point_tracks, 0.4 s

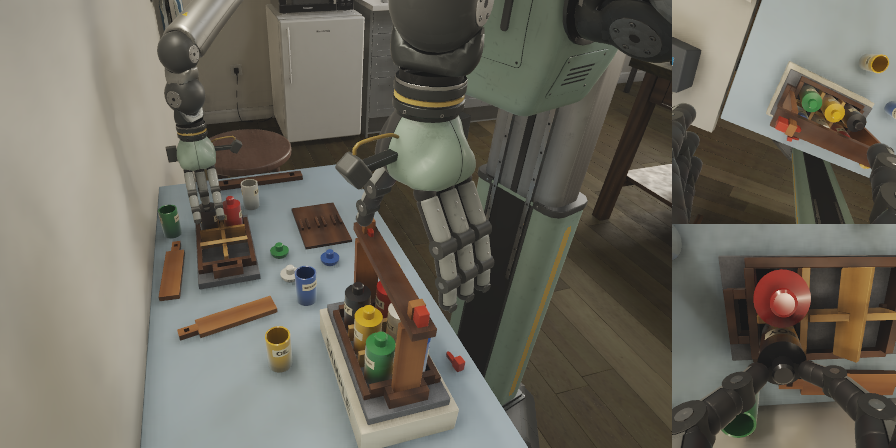R -291 -54 1032, 2 86 51, 33 48 -81, 22, tips 0 -21 145, 23 96 135, 0 19 146, -23 98 133. L 77 23 480, 0 83 56, -58 -46 67, 126, tips 0 76 145, 23 -74 147, 0 -74 147, -23 -74 147. Base. Camera 657, 0 -82 -57
0: (194.4, 147.8, 0.970)
1: (203.0, 194.5, 1.049)
2: (205.0, 202.8, 1.015)
3: (0.000, -0.021, 0.145)
4: (0.023, 0.096, 0.135)
5: (0.000, 0.019, 0.146)
6: (-0.023, 0.098, 0.133)
10: (422.6, 137.1, 0.413)
11: (365.4, 213.5, 0.529)
12: (464.2, 283.9, 0.431)
13: (0.000, 0.076, 0.145)
14: (0.023, -0.074, 0.147)
15: (0.000, -0.074, 0.147)
16: (-0.023, -0.074, 0.147)
base: (0.000, 0.000, 0.000)

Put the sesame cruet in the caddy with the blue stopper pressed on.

0: (194.1, 133.5, 0.950)
1: (202.6, 181.6, 1.032)
2: (205.7, 191.0, 0.992)
3: (0.000, -0.025, 0.145)
4: (0.023, 0.103, 0.128)
5: (0.000, 0.023, 0.146)
6: (-0.023, 0.102, 0.130)
10: (422.7, 136.9, 0.413)
11: (365.4, 213.4, 0.529)
12: (464.3, 283.7, 0.431)
